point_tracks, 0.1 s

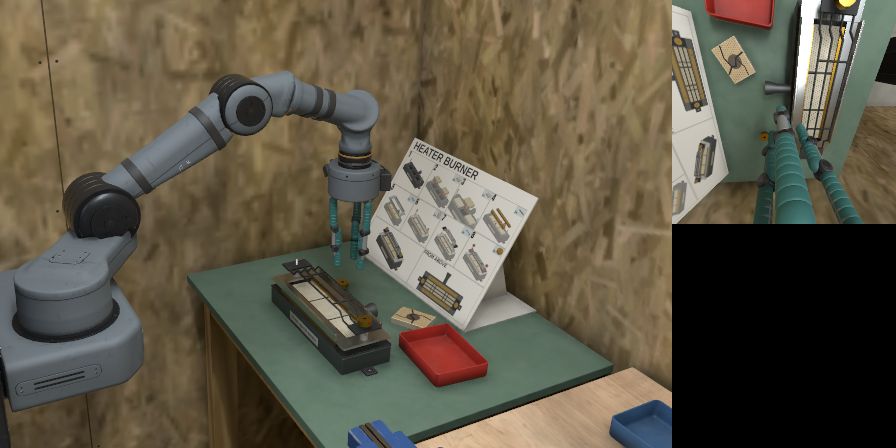R 30 68 1586, -3 92 40, -27 38 -89, 38. Base. Camera 826, 3 -92 -40
0: (352.0, 201.2, 1.538)
1: (353.4, 250.9, 1.612)
2: (346.0, 263.0, 1.560)
base: (0.000, 0.000, 0.000)

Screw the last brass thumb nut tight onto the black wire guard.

0: (350.5, 199.5, 1.567)
1: (344.9, 247.9, 1.642)
2: (351.1, 260.4, 1.590)
